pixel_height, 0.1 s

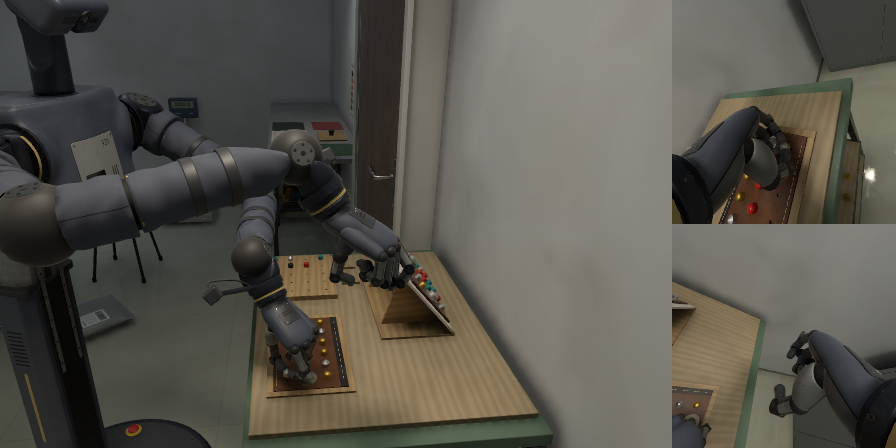R 52 372 639, 0 100 0, 98 0 -20, 28, tips 16 17 107, 16 77 108, 6 43 74, -10 40 66, -21 39 59. L -79 598 724, 0 100 0, -74 0 67, 2, tips 18 -34 106, 18 -58 108, 7 -44 63, -10 -42 56, -22 -42 51. Base. Camera 625, 0 39 92, 100 -1 0

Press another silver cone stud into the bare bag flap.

R369289254500500500501t500500499i500500500m500500500r500500500l500500499 L288378020500500500498t500492496i502510494m500500500r500500500l501501501 B500500500
